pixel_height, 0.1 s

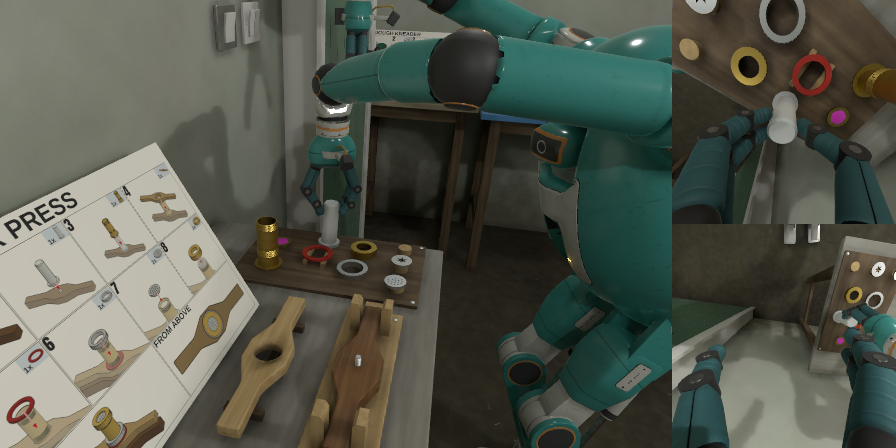R 45 178 1037, 0 100 0, -5 0 -100, 126, tips 0 -75 146, 12 74 147, -12 74 147. L -1 391 845, 0 100 1, -96 0 -29, 25, tips 0 22 146, 12 -21 147, -12 -20 147. Camera 473, 1 45 89, 100 -2 0

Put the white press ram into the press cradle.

R354076295 L330206082500500500484t500490497i500506498m500504498
